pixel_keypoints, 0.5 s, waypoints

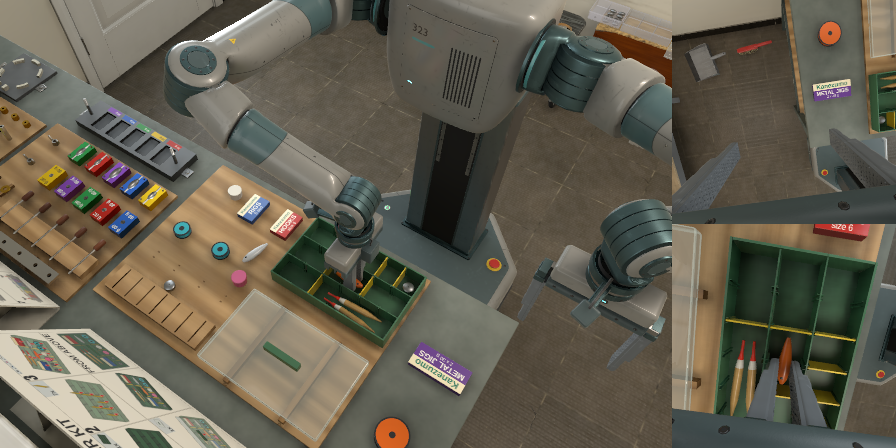R 35 113 1167, 1 57 82, 56 -69 47, 16. L 345 164 850, 1 57 82, -82 -46 34, 128. Base. Camera 1053, -1 -57 -82

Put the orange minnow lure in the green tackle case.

R517537505509598502523571508 L759607500684625500779704500 B500499500
